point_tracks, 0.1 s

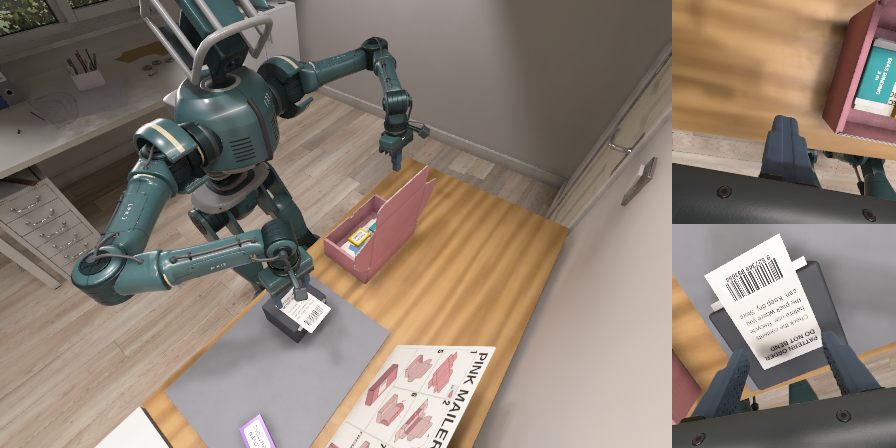R -104 165 753, 1 65 76, -76 50 -42, 68. L 193 -182 1006, 14 72 68, -68 57 -46, 0. Base. Camera 1621, -1 -65 -76
0: (284.5, 264.2, 0.662)
1: (305.9, 281.6, 0.771)
2: (275.8, 303.3, 0.735)
10: (395.3, 131.1, 0.924)
11: (393.8, 167.2, 1.001)
12: (397.5, 164.1, 1.010)
base: (0.000, 0.000, 0.000)

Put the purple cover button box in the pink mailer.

0: (271.3, 283.9, 0.633)
1: (296.5, 300.7, 0.739)
2: (264.0, 323.5, 0.704)
10: (395.3, 131.1, 0.924)
11: (393.8, 167.2, 1.001)
12: (397.6, 164.0, 1.010)
